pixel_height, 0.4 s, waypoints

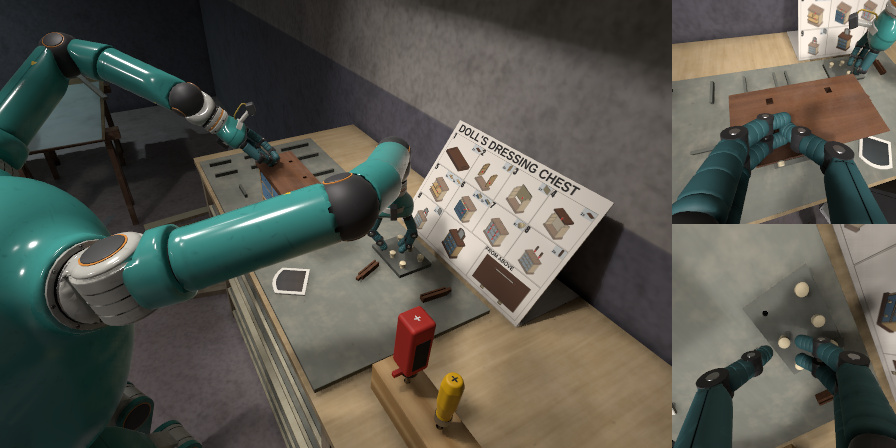R 132 628 757, 8 100 -1, 100 -8 -6, 24, tips 0 -21 146, 12 20 147, -12 20 147. L -159 491 921, 71 69 14, 20 0 -98, 0, tips 0 4 144, 12 -1 145, -12 0 145. Base. Camera 689, 0 60 80, 100 0 0

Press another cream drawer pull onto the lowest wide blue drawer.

R391246054500500500500t500500500i500500500m500500500 L271159197500500500501t500486492i500511494m500511494 B500500500
